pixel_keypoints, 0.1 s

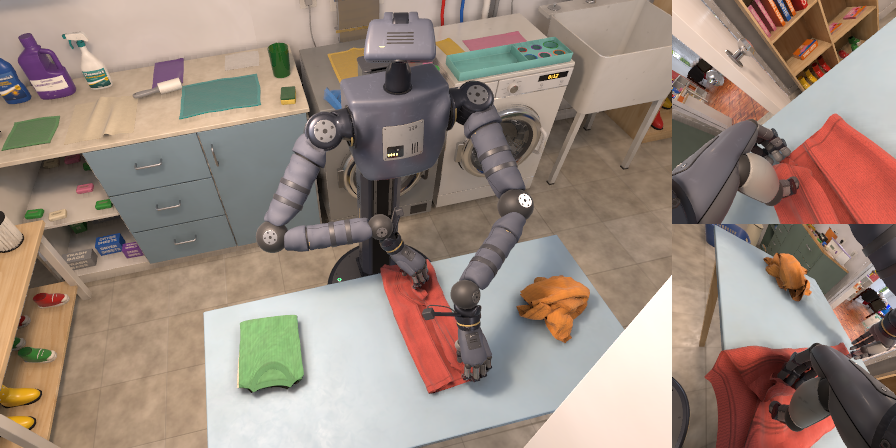R 237 160 1430, 6 66 75, 88 32 -35, 31, tips 15 24 124, 21 70 125, 4 70 125, -13 70 122, -28 72 110. L 343 385 1233, 6 66 75, -19 -73 65, 30, tips 15 -25 125, 21 -70 125, 4 -70 125, -13 -70 122, -27 -72 110. Base. Camera 1237, -6 -66 -75

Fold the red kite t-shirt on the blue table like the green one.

R574537491563567493581577490t500498500i500500500m500501500r500501500l500501500 L636676491625692494632722490t500502500i500500500m500500500r500498500l500498500 B500500500
